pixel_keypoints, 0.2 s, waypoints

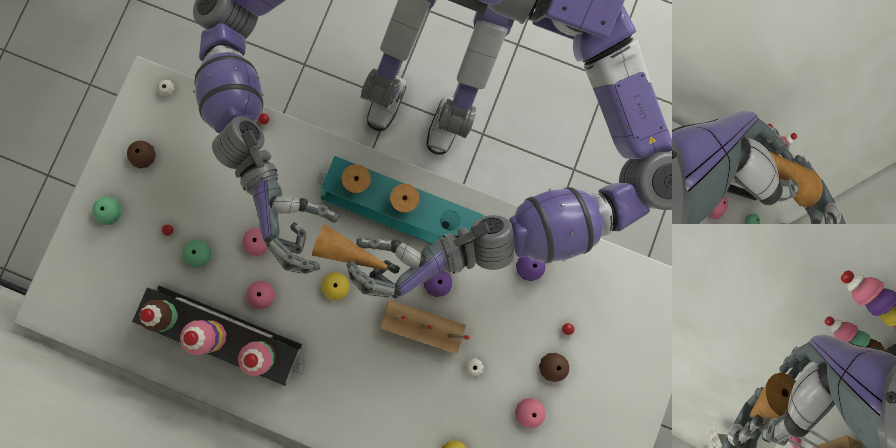R -25 27 1195, 93 36 -9, -37 92 -12, 69, tips 15 5 125, 24 89 126, 7 89 126, -10 40 66. L 38 53 1189, -93 -37 5, 37 -92 12, 24, tips 15 -27 124, 23 -66 125, 6 -66 125, -10 -43 56. Base. Camera 2256, 0 -13 -99

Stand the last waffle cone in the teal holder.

R418484500494488500475559501t500500500i500500500m500500500r500500500 L591588499525535499519560501t501489497i499506498m500506497r500500500 B500500500
